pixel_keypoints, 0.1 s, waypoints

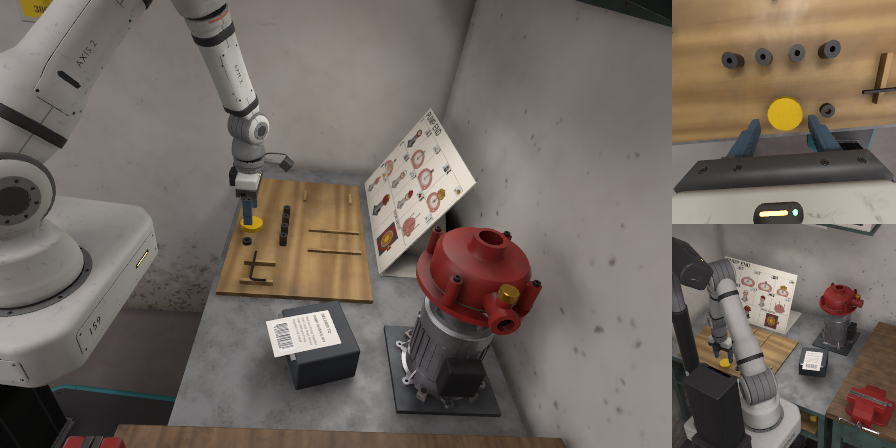R -211 -31 1007, -10 81 58, 1 59 -81, 66. Base. Camera 637, 11 -81 -58

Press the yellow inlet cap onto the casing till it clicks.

R414431513418479512412508512 B499500500
